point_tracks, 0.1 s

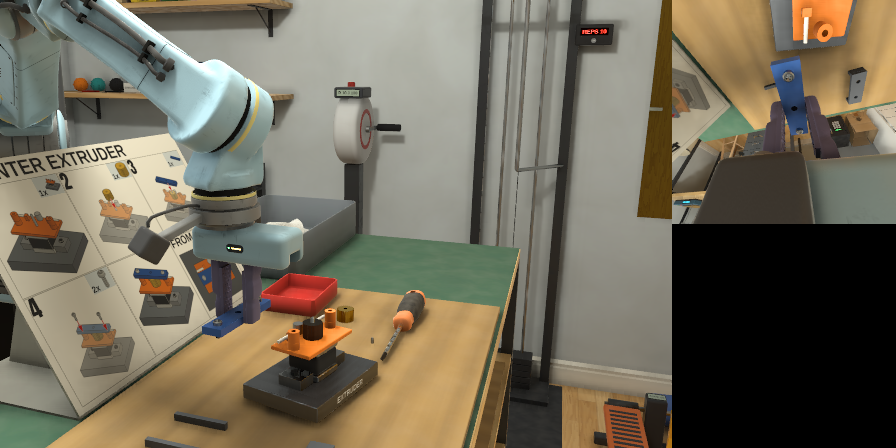R -109 84 644, 0 97 24, 91 10 -41, 21. Base. Camera 361, 0 -97 -23
0: (222.9, 189.3, 0.616)
1: (211.1, 301.9, 0.653)
2: (245.1, 308.1, 0.636)
base: (0.000, 0.000, 0.000)

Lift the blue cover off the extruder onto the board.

0: (180.6, 211.5, 0.590)
1: (179.0, 329.4, 0.622)
2: (196.6, 332.4, 0.615)
